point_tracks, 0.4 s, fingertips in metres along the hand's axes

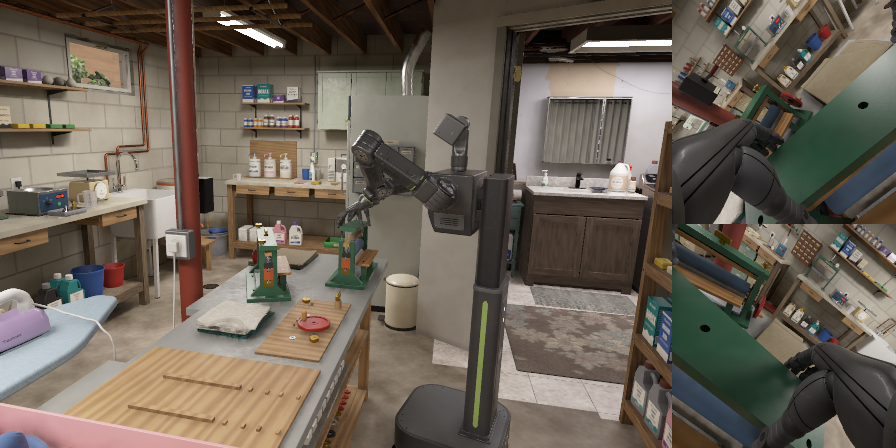R 110 -5 2198, -11 99 11, -97 -13 22, 81, tips 12 -9 104, 18 88 105, 4 89 105, -11 89 102, -23 86 87. L 63 12 1993, -11 99 11, 97 13 -21, 81, tips 12 10 103, 18 -89 104, 3 -89 105, -11 -89 102, -23 -87 86. Base. Camera 667, 2 -98 -20
0: (361.2, 196.6, 2.185)
1: (368.9, 223.3, 2.187)
2: (348.0, 220.6, 2.209)
3 thumb: (0.012, -0.009, 0.104)
4 index: (0.018, 0.088, 0.105)
5 middle: (0.004, 0.089, 0.105)
6 ring: (-0.011, 0.089, 0.102)
7 little: (-0.023, 0.086, 0.087)
10: (352.8, 197.7, 1.979)
11: (361.3, 227.3, 1.982)
12: (338.2, 224.2, 2.003)
13 thumb: (0.012, 0.010, 0.103)
14 index: (0.018, -0.089, 0.104)
15 middle: (0.003, -0.089, 0.105)
16 ring: (-0.011, -0.089, 0.102)
17 little: (-0.023, -0.087, 0.086)
base: (0.000, 0.000, 0.000)

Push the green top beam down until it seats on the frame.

0: (361.2, 196.6, 2.185)
1: (368.9, 223.3, 2.187)
2: (347.9, 220.6, 2.209)
3 thumb: (0.013, -0.009, 0.104)
5 middle: (0.004, 0.088, 0.106)
7 little: (-0.023, 0.087, 0.086)
10: (352.7, 197.9, 1.980)
11: (361.2, 227.4, 1.983)
12: (338.1, 224.3, 2.005)
13 thumb: (0.013, 0.010, 0.103)
14 index: (0.018, -0.088, 0.105)
16 ring: (-0.011, -0.090, 0.102)
17 little: (-0.023, -0.087, 0.087)
